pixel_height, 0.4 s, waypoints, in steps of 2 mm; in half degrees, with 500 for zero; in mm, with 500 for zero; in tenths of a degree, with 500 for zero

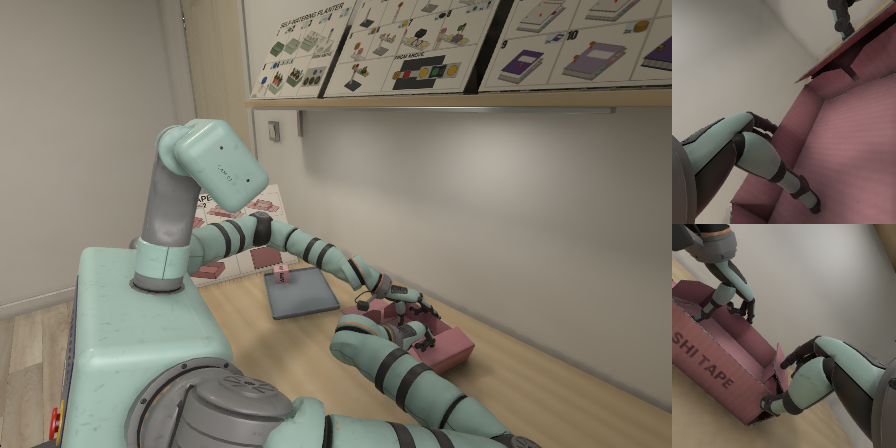R 165 490 611, 42 87 25, 75 -49 44, 29, tips 13 11 105, 13 68 106, 5 37 62. L 196 527 773, 38 92 -4, -92 38 11, 63, tips 14 13 101, 13 -89 103, 5 -37 63. Base. Camera 1314, -1 32 95, 100 2 0

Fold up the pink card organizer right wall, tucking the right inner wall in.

R422353408492500513499t500501500i500499500m500500501 L417324390500500498503t499502498i500500500m500500500 B500500500
